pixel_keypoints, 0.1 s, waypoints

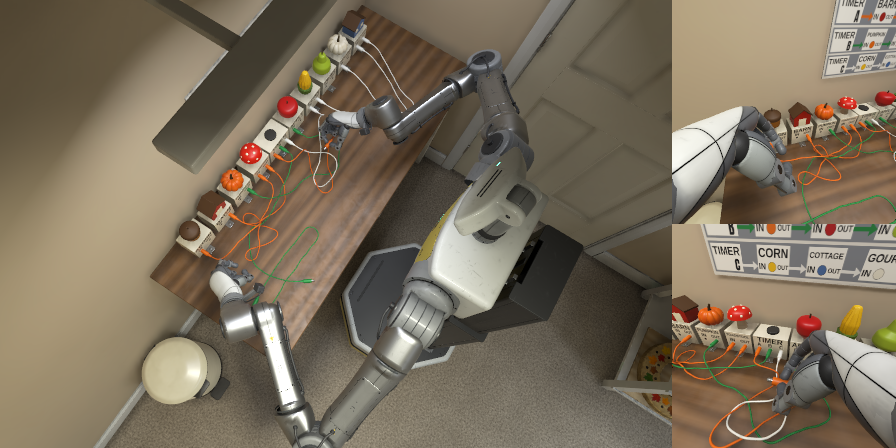R -23 -257 1540, -36 64 68, -79 -60 14, 0, tips 18 41 121, 20 61 123, 7 49 67, -12 46 60. L -262 123 1318, 24 -19 95, 84 53 -11, 5, tips 17 -36 122, 18 -66 124, 7 -47 80, -11 -44 72. Base. Camera 1513, 6 -29 -96

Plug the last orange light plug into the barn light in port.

R503343496487385498484378499t503521490i503480488m500500500r500500501 L384586500407568501402562500t500500500i500501500m500500500r500500500 B500501500
